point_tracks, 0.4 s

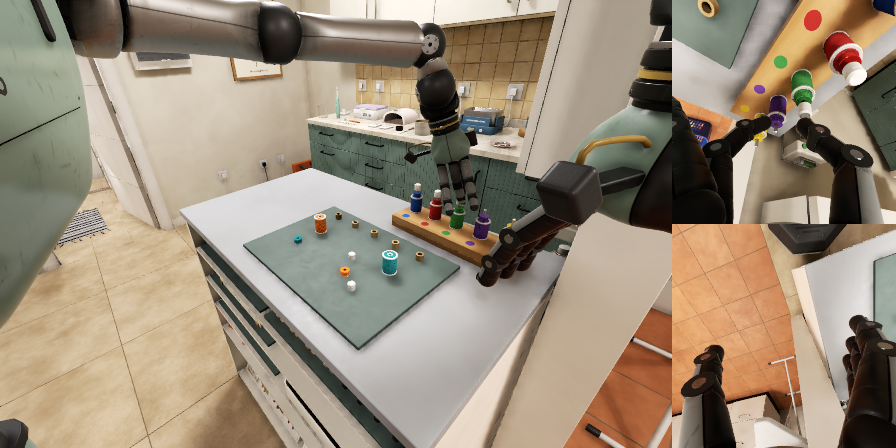R 192 68 222, 5 87 49, -44 -42 79, 126, tips 0 -75 145, 23 74 147, 0 74 147, -23 74 147. L 284 -68 679, 37 87 34, 32 -46 83, 26, tips 0 23 145, 23 -101 130, 0 -21 146, -23 -101 131. Base. Camera 422, -5 -87 -49
0: (676.6, 155.0, 0.163)
1: (745.1, 402.8, 0.164)
2: (506.1, 262.5, 0.280)
3: (0.000, -0.075, 0.145)
4: (0.023, 0.074, 0.147)
5: (0.000, 0.074, 0.147)
6: (-0.023, 0.074, 0.147)
10: (447.7, 141.9, 0.638)
11: (460.0, 189.0, 0.698)
12: (460.6, 196.7, 0.660)
13: (0.000, 0.023, 0.145)
14: (0.023, -0.101, 0.130)
15: (0.000, -0.021, 0.146)
16: (-0.023, -0.101, 0.131)
base: (0.000, 0.000, 0.000)

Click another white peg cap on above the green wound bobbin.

0: (677.5, 155.5, 0.163)
1: (745.9, 403.2, 0.164)
2: (506.6, 262.8, 0.280)
10: (447.3, 144.5, 0.640)
11: (459.6, 191.2, 0.700)
12: (460.1, 199.0, 0.662)
14: (0.023, -0.103, 0.128)
16: (-0.023, -0.103, 0.129)
